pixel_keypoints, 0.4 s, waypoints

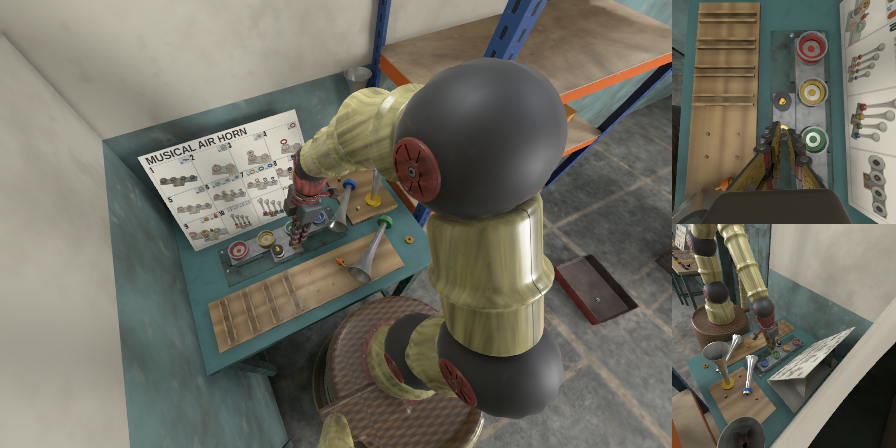R -116 38 796, -25 60 76, -48 -76 45, 9. Camera 774, 0 -51 -86

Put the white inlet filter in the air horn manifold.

R447490479458526501455517496
